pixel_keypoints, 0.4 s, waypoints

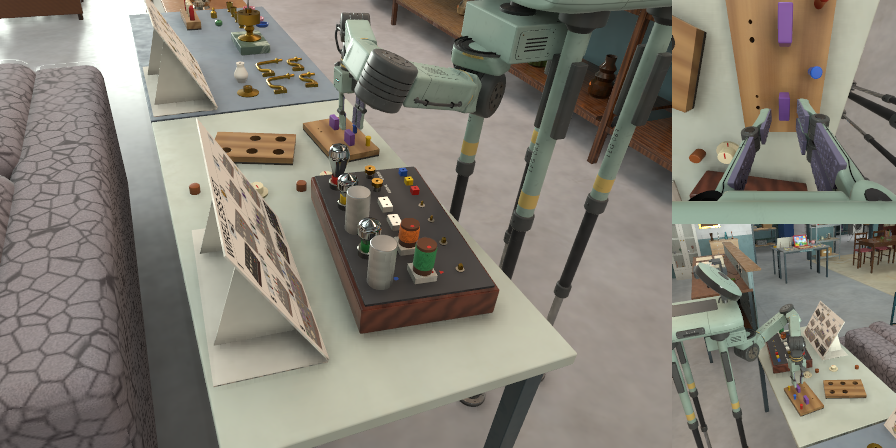R 38 -275 1438, -3 80 60, 91 -23 35, 32. Base. Camera 727, 3 -80 -60

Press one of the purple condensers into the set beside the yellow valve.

R514300516504365515521361515 B500500500
